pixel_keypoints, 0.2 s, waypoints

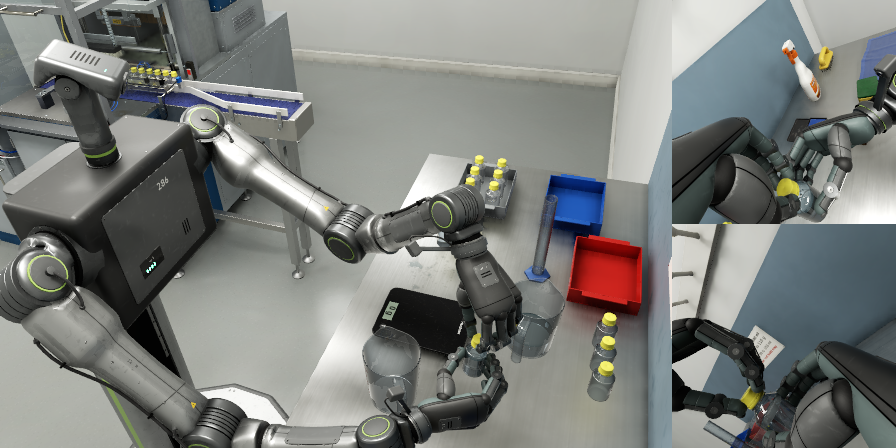R 266 256 1071, 39 -59 70, 92 19 -36, 36, tips 19 26 148, 25 81 149, 5 80 149, -16 79 145, -32 78 130. L 261 209 1043, 8 78 62, -42 -54 73, 15, tips 19 -40 147, 26 -74 149, 4 -73 149, -15 -68 145, -32 -70 130. Camera 1073, -8 -78 -62

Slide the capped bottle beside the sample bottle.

R623778500628696497649704503t501520496i499490497m500494498r500497499l499501500 L645599500636661495644673505t499471488i499519493m501511495l500500500
